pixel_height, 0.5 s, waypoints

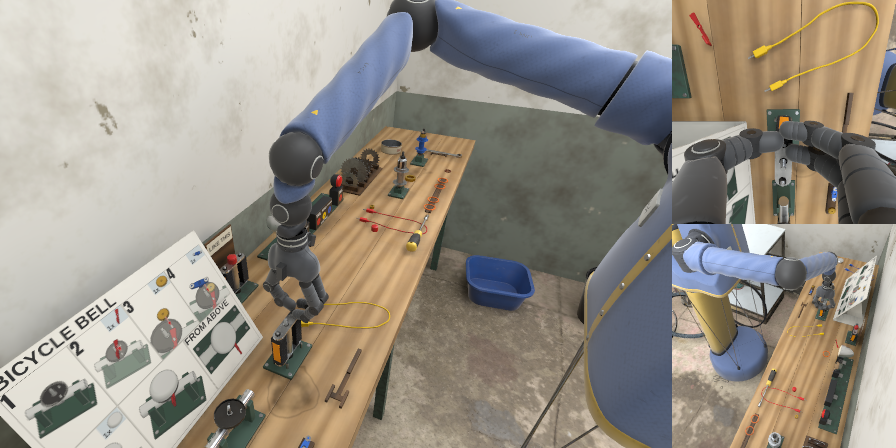R -76 624 625, 0 100 -1, 88 0 -47, 0, tips 0 -12 159, 15 4 158, -15 13 161. Base. Camera 736, 1 54 84, 100 -2 0

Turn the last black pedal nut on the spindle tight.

R292309112500425500506t500496500i500505500m500504500 B500500500
